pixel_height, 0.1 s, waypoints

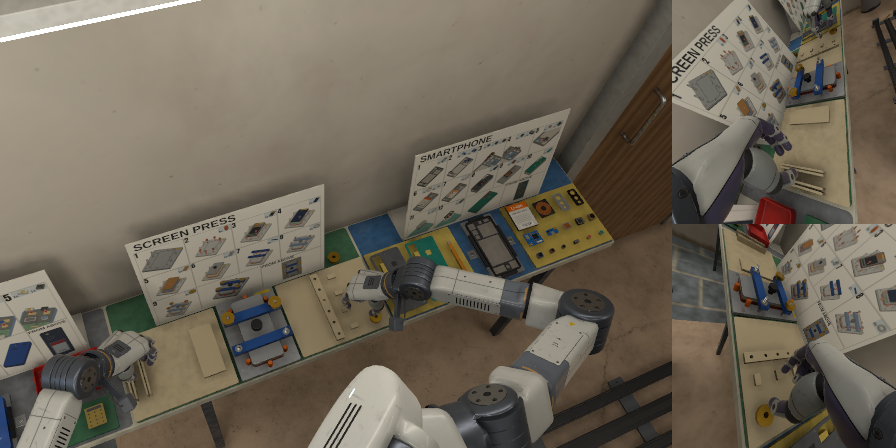R 170 1350 581, 3 100 -1, -95 4 30, 26, tips 15 18 124, 15 75 126, 7 44 74, -10 41 66, -22 39 59. L -293 1286 407, 0 100 0, -52 0 -85, 26, tips 15 -26 124, 24 -68 125, 7 -67 125, -10 -41 66, -21 -39 59. Base. Camera 1404, 7 86 51, 100 -8 0

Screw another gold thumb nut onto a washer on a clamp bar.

R372310045500499502499t500500500i500499500m500500500r500500500l501501499 L138367118500498500501t500500500i500501500m500500500r500500500l500500500 B500499500
